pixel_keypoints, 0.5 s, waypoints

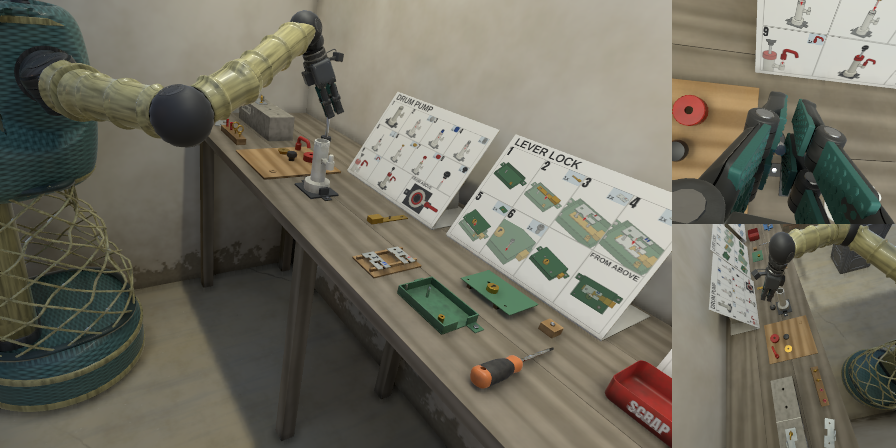R -9 -335 1267, 31 76 57, 35 47 -81, 9. Camera 1348, 13 -88 -45

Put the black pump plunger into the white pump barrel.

R481245414494309415496311419
